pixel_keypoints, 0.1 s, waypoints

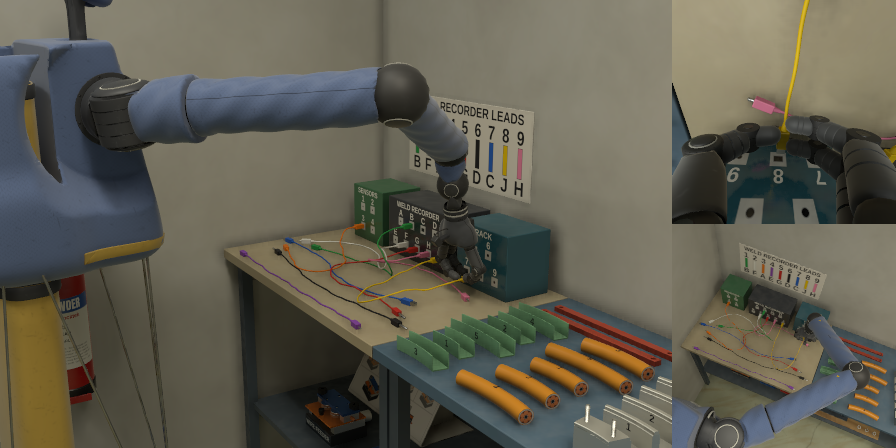R 323 140 2124, 16 89 42, -56 -27 79, 5, tips 0 -15 159, 15 11 160, -15 14 160. Base. Camera 739, -2 -97 -26

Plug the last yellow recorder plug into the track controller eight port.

R625518503631582504626578501t500516490i500488493m500485492 B500500500
